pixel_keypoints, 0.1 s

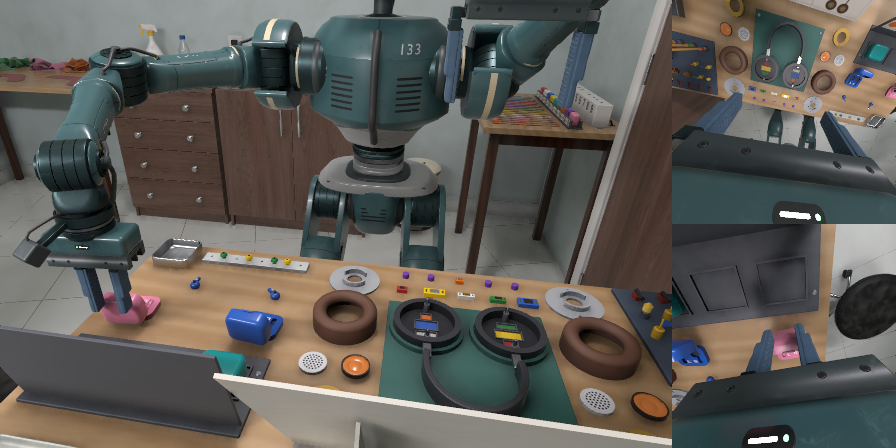R -323 112 643, -1 88 47, -100 -4 6, 30. L 187 -143 488, -1 88 47, -99 -9 15, 110. Base. Camera 1268, 1 -88 -47

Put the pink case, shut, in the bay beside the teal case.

R259497514296607513262605513 L692127501 B500500500
